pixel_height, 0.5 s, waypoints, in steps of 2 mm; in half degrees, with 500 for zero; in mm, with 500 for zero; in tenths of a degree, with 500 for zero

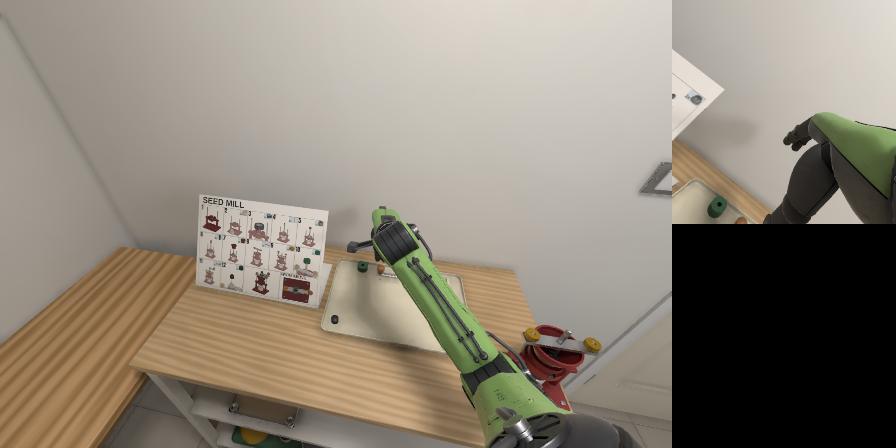R 112 478 569, 4 91 41, 7 -42 91, 96, tips 15 -12 123, 24 106 124, 7 106 125, -10 40 66. Base. Camera 1581, 0 61 79, 100 0 0

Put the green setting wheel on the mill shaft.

R377236552500500500500t500500500i500500500m500500500r500500499 B554501530
